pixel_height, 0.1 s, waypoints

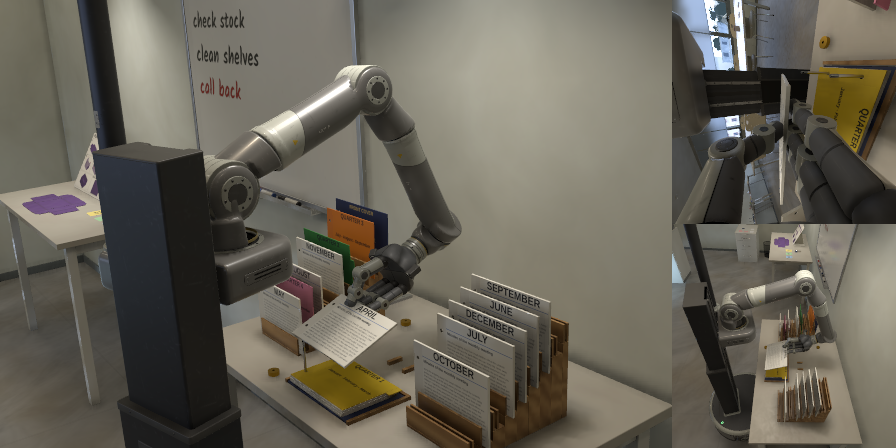R 2 676 1650, -75 43 -51, 36 90 24, 0, tips 0 -11 175, 30 12 189, 0 12 189, -30 12 189. Base. Camera 861, -2 28 96, 100 6 0

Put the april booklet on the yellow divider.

R353318139489500517500t500512494i500498499m500493499r500495499 B500500500
